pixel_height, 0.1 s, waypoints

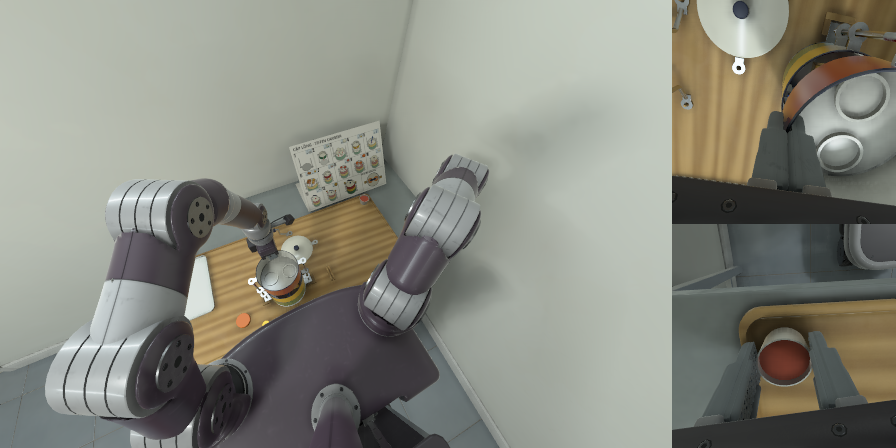R 278 854 364, 0 100 -1, -85 0 -53, 43. L -209 691 317, 0 100 1, 41 1 -91, 4. Base. Camera 888, 0 85 53, 100 0 0

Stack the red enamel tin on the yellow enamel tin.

R405259034501500501497 L272254192499500500496 B500499500
